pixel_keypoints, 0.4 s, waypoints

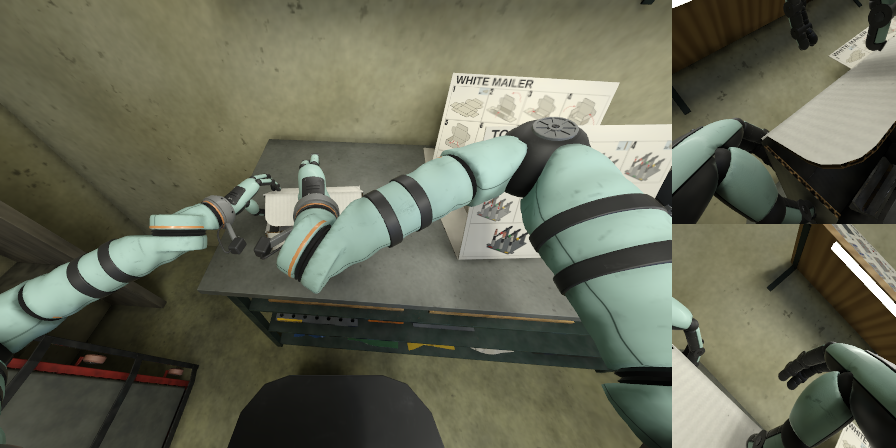R -46 -72 434, -3 -6 100, -3 -100 -6, 58, tips 13 4 105, 18 74 106, 3 75 105. L -148 -57 522, 40 11 91, -28 96 1, 41, tips 12 -12 104, 18 -66 105, 3 -65 105. Base. Head 0 43. Camera 489, 0 -63 -78

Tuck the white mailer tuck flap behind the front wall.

R471436561477479545476417544t500500500i500500500m500500500 L394442500433479500439445500t502499500i500504500m500500500 B500500500
